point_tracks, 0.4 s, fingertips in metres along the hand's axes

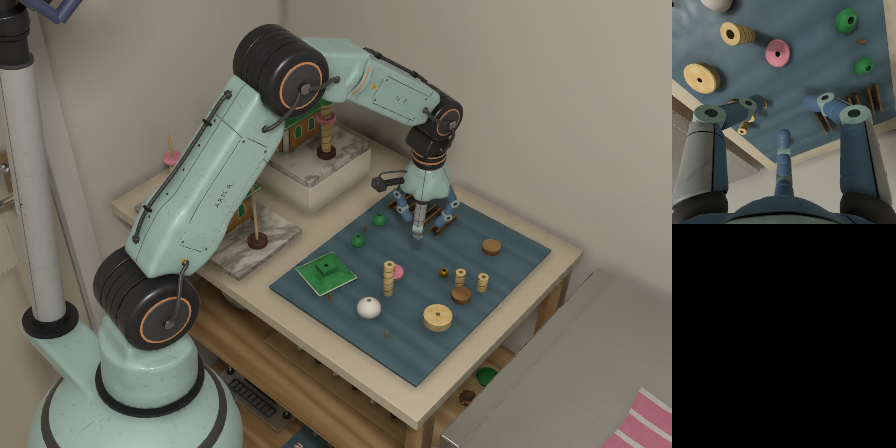R 159 0 1578, -1 74 67, 25 -65 72, 50, tips 0 -33 147, 29 17 147, -28 17 147. Base. Camera 1180, 0 -74 -67
0: (426.2, 172.6, 1.497)
1: (417.7, 235.6, 1.553)
2: (424.3, 211.1, 1.603)
3 thumb: (0.000, -0.033, 0.147)
4 index: (0.029, 0.017, 0.147)
5 middle: (-0.028, 0.017, 0.147)
base: (0.000, 0.000, 0.000)

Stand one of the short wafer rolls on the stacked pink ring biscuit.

0: (474.6, 202.7, 1.483)
1: (461.9, 264.4, 1.540)
2: (472.9, 240.0, 1.588)
